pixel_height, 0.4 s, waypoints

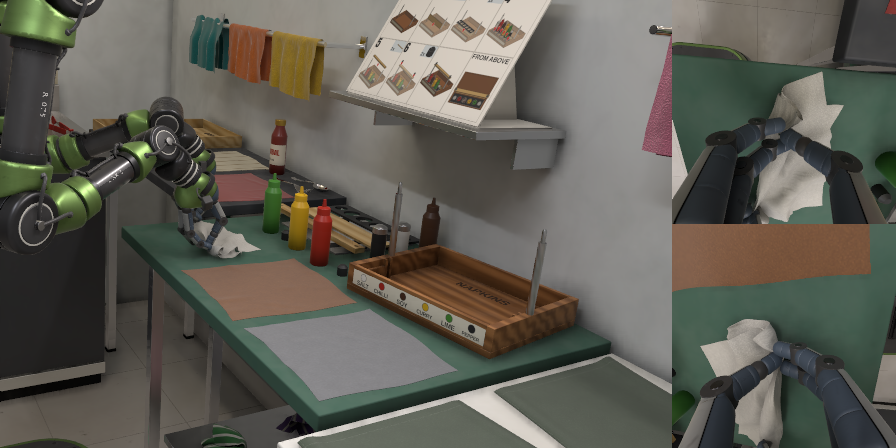R -227 506 1472, 17 98 11, -83 20 -52, 0, tips 0 -10 142, 12 -3 145, -12 2 143. L -276 494 1632, 2 100 1, 85 -2 53, 0, tips 0 5 141, 12 -7 142, -12 4 145. Base. Camera 532, 3 28 96, 100 -10 0

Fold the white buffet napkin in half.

R202242026506500490500t500515493i500485491m500490495 L202218025499500502500t500487493i500506498m500513491 B500500500
